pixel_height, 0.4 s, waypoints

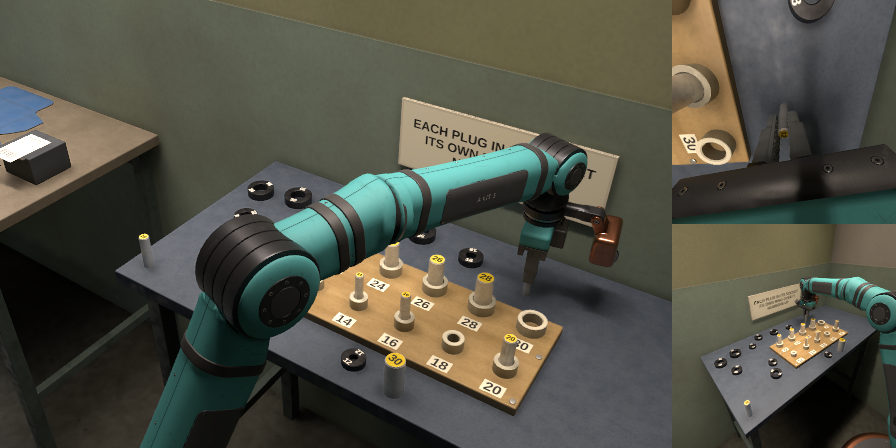R 347 797 976, 0 100 0, 41 0 91, 12. Camera 830, 0 58 82, 100 0 0

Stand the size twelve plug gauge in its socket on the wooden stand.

R529264050500500500497
